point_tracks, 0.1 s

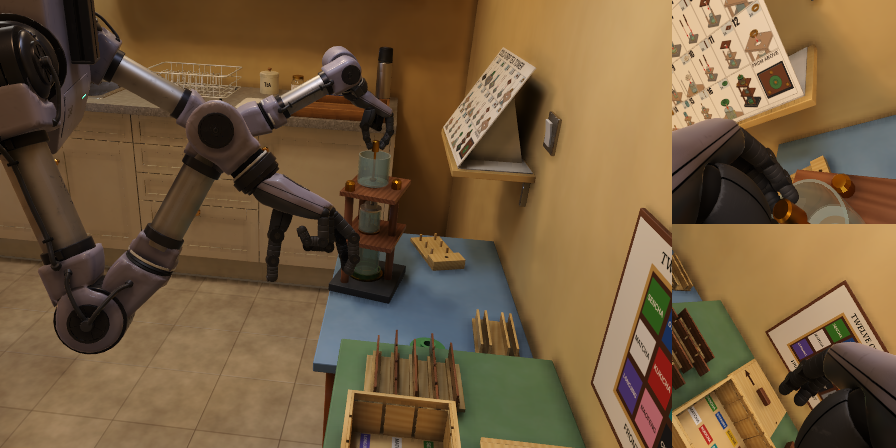R -36 61 793, 8 99 13, 99 -10 14, 90, tips 15 -5 124, 25 99 125, 5 99 125, -11 40 66, -27 38 59. L 100 -203 1453, -5 92 39, -92 11 -38, 16, tips 16 -31 123, 22 -62 125, 5 -62 125, -12 -42 56, -28 -40 52. Base. Camera 792, 5 -91 -40
0: (301.4, 180.3, 0.777)
1: (269.4, 271.2, 0.786)
2: (348.0, 262.6, 0.801)
3: (0.015, -0.005, 0.124)
4: (0.025, 0.099, 0.125)
5: (0.005, 0.099, 0.125)
6: (-0.011, 0.040, 0.066)
7: (-0.027, 0.038, 0.059)
10: (378.5, 95.4, 1.405)
11: (368.2, 143.4, 1.446)
12: (381.0, 142.6, 1.460)
13: (0.016, -0.031, 0.123)
14: (0.022, -0.062, 0.125)
15: (0.005, -0.062, 0.125)
16: (-0.012, -0.042, 0.056)
17: (-0.028, -0.040, 0.052)
base: (0.000, 0.000, 0.000)

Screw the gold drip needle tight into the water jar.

0: (301.6, 180.2, 0.777)
1: (269.7, 271.2, 0.786)
2: (348.2, 262.4, 0.801)
3: (0.015, -0.005, 0.125)
10: (379.1, 94.7, 1.403)
11: (370.9, 143.6, 1.438)
12: (379.4, 141.1, 1.464)
13: (0.015, -0.031, 0.123)
16: (-0.012, -0.041, 0.060)
17: (-0.028, -0.038, 0.054)
